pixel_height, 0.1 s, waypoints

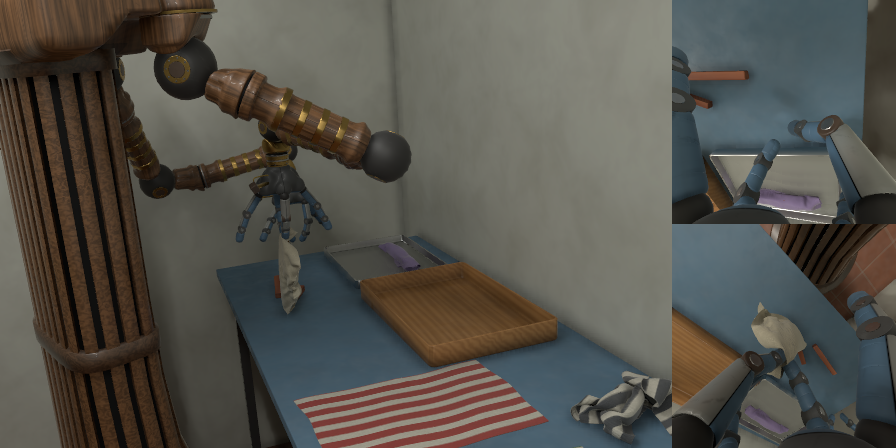R -177 486 1760, -1 100 0, -25 -1 97, 0, tips 0 -9 180, 119 0 176, 0 11 180, -119 0 176. L -177 616 2157, 6 98 -20, -75 18 64, 23, tips 0 21 179, 146 0 158, 0 -22 179, -146 0 157. Base. Camera 725, -2 26 97, 100 8 0

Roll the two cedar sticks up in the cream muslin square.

R285229245500500500500t500509495i499500500m500487493r501500500 L296236109t500499500i500500500m500499500r500500500 B500500500
